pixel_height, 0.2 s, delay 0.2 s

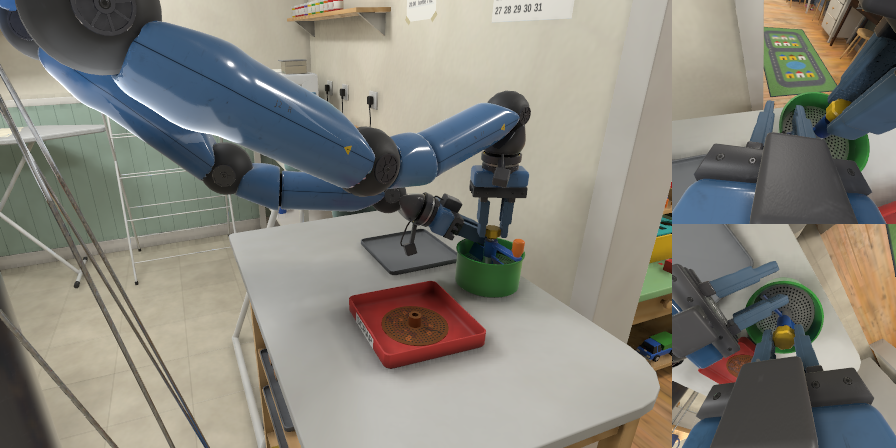R 297 356 804, 0 100 0, 99 0 -12, 30. L 299 394 866, 91 42 2, 2 0 -100, 29. Base. Camera 476, -1 39 92, 100 2 0

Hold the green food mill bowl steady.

R492230118500500500470 L482233082500500500471 B500500500
